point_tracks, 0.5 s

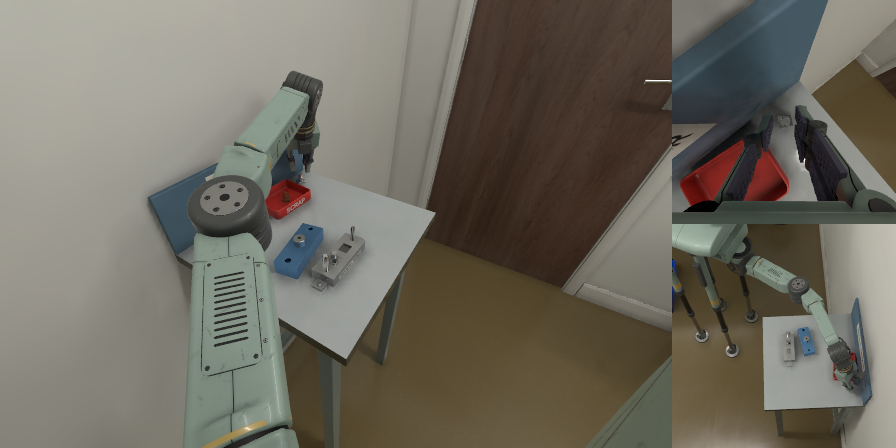R -105 -172 840, -14 44 89, 95 -19 25, 28. Base. Camera 460, 0 -78 -63
0: (300.0, 133.2, 0.733)
1: (290.3, 164.2, 0.834)
2: (306.6, 161.8, 0.846)
base: (0.000, 0.000, 0.000)

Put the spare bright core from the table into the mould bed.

0: (300.7, 136.1, 0.741)
1: (290.8, 166.5, 0.841)
2: (307.0, 164.0, 0.853)
